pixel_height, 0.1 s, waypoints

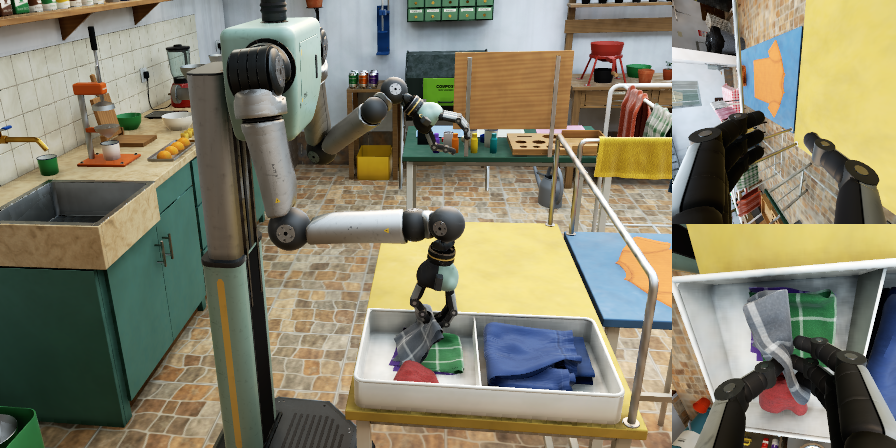R 186 758 1285, -14 99 1, 98 14 -12, 0, tips 0 -7 144, 23 20 147, 0 11 147, -23 20 146. L 331 484 1797, 77 62 -16, -60 79 12, 45, tips 0 32 145, 23 -31 147, 0 -31 146, -23 -31 147. Base. Camera 869, -1 37 93, 100 4 0

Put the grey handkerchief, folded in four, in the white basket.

R434323095501506502501t500503499i500500500m500495498r500500500 L457140385500500500499t500501500i500500500m500500501r500500500 B500501500
